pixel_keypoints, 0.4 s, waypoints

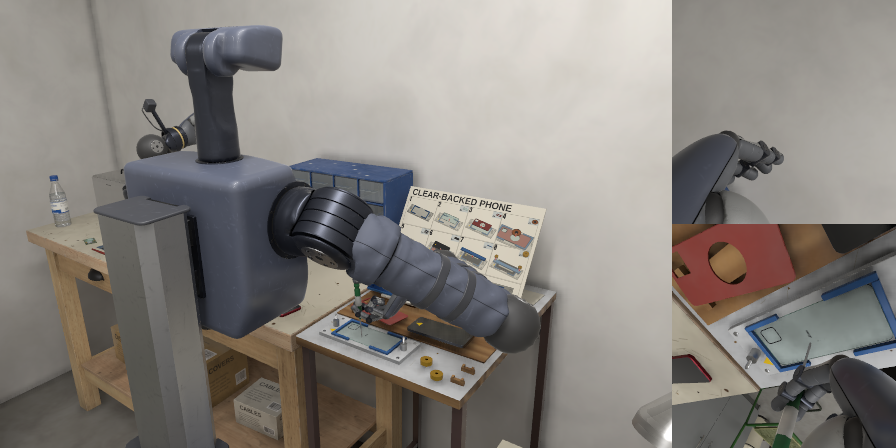R 52 167 1298, -95 -10 30, 0 94 33, 49, tips 16 13 124, 25 76 125, 4 78 125, -10 43 56, -22 41 51. L -286 -291 1450, 97 -25 7, 18 43 -88, 96, tips 15 12 123, 21 -106 124, 4 -106 125, -13 -107 122, -28 -104 102. Base. Camera 701, -4 -95 -32

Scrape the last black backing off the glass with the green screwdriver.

R573614504523588505523619502t500512499i498498500m502497500r500500500l500499501 L347351499392344499392327499 B500500500
